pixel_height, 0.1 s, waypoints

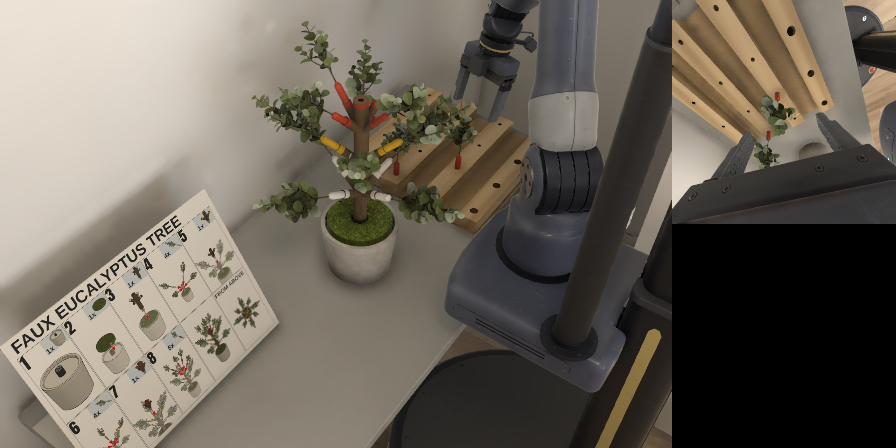R 285 968 1316, -19 97 -15, 62 -1 -79, 90. Base. Camera 1173, 0 71 71, 100 1 0

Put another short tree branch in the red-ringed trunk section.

R475106202501501500500 B500499501
